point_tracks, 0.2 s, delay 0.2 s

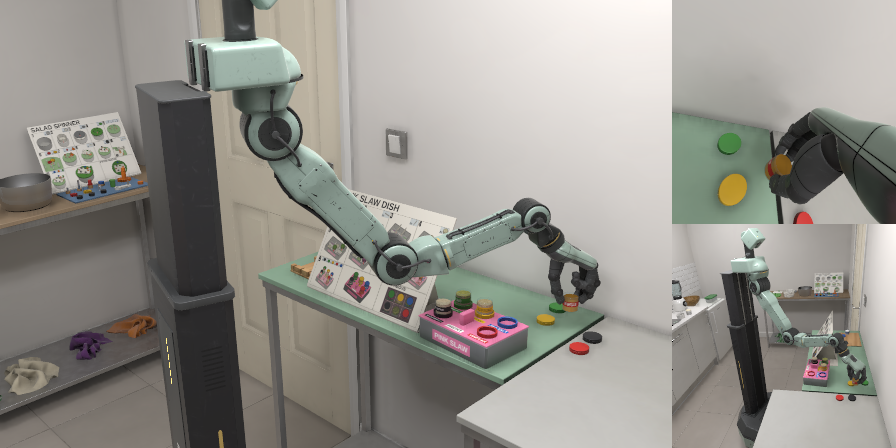R 578 177 1874, 5 94 33, 98 -11 18, 31, tips 19 30 148, 31 79 150, 8 80 150, -13 49 71. Base. Camera 891, -4 -94 -33
0: (572.5, 249.4, 1.835)
1: (560.3, 296.2, 1.870)
2: (579.3, 293.5, 1.879)
3: (0.019, 0.030, 0.148)
4: (0.031, 0.079, 0.150)
5: (0.008, 0.080, 0.150)
6: (-0.013, 0.049, 0.071)
base: (0.000, 0.000, 0.000)

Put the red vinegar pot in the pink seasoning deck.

0: (550.0, 252.7, 1.771)
1: (540.3, 300.4, 1.809)
2: (554.4, 298.6, 1.814)
3: (0.020, 0.037, 0.147)
4: (0.031, 0.075, 0.149)
5: (0.008, 0.076, 0.148)
6: (-0.013, 0.050, 0.068)
